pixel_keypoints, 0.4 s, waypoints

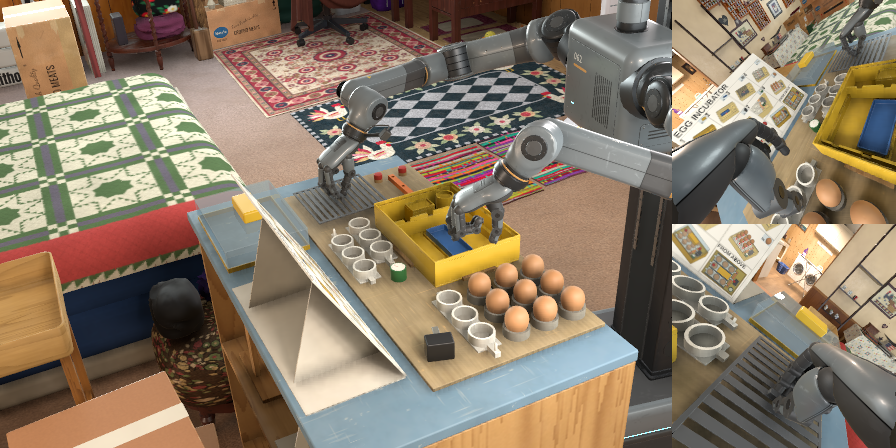R 7 -79 1847, 9 86 51, -91 28 -30, 3, tips 17 36 124, 24 55 125, 6 55 125, -14 43 57. L 256 23 1404, 8 86 51, 99 -1 -15, 33, tips 17 -12 124, 27 -80 125, 6 -43 74, -13 -40 66. Base. Camera 1704, -9 -85 -51

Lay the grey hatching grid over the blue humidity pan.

R515358461521426462516429463t502516494i499491497m500493496r500500500 L636432500652517500620517500t500500500i500500500m500500500r500500499 B500500500
